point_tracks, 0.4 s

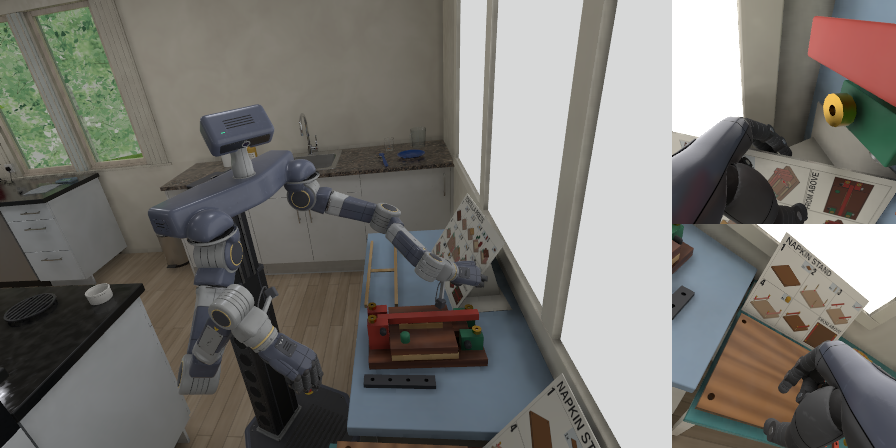R -67 344 801, 13 89 43, 94 3 -34, 18, tips 15 24 125, 16 69 125, 7 44 74, -10 40 66, -22 39 59. L 433 194 1243, 26 28 92, -96 3 26, 50, tips 15 -15 125, 24 -79 125, 6 -80 125, -10 -40 66, -21 -39 60. Base. Camera 887, -13 -89 -43
0: (293.7, 341.3, 0.750)
1: (295.5, 382.3, 0.808)
2: (311.7, 385.3, 0.795)
3: (0.015, 0.024, 0.125)
4: (0.016, 0.069, 0.125)
5: (0.007, 0.044, 0.074)
6: (-0.010, 0.040, 0.066)
7: (-0.022, 0.039, 0.059)
10: (468.1, 276.0, 1.133)
11: (454.6, 281.4, 1.253)
12: (476.9, 281.7, 1.234)
13: (0.015, -0.015, 0.125)
14: (0.024, -0.079, 0.125)
15: (0.006, -0.080, 0.125)
16: (-0.010, -0.040, 0.066)
17: (-0.021, -0.039, 0.060)
base: (0.000, 0.000, 0.000)

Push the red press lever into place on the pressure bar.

0: (293.4, 341.2, 0.750)
1: (295.4, 382.3, 0.808)
2: (311.5, 385.3, 0.795)
3: (0.015, 0.023, 0.125)
7: (-0.021, 0.039, 0.059)
10: (457.8, 278.0, 1.131)
11: (445.2, 283.1, 1.252)
12: (467.3, 283.4, 1.233)
15: (0.006, -0.079, 0.125)
